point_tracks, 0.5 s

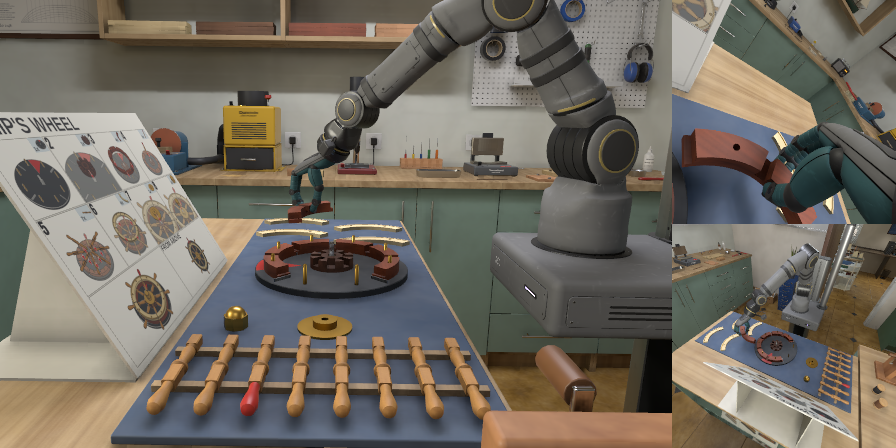R -58 -36 1003, -2 98 22, -80 -15 58, 19, tips 13 23 104, 18 55 105, 3 55 106. Base. Camera 268, 1 -98 -21
0: (306.4, 144.1, 0.977)
1: (313.5, 206.3, 0.992)
2: (298.4, 203.9, 1.014)
3: (0.013, 0.023, 0.104)
4: (0.018, 0.055, 0.105)
5: (0.003, 0.055, 0.106)
base: (0.000, 0.000, 0.000)

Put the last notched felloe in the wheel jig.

0: (310.2, 145.4, 0.904)
1: (315.5, 211.4, 0.929)
2: (302.4, 211.0, 0.929)
3: (0.014, 0.035, 0.101)
4: (0.017, 0.047, 0.103)
5: (0.004, 0.050, 0.104)
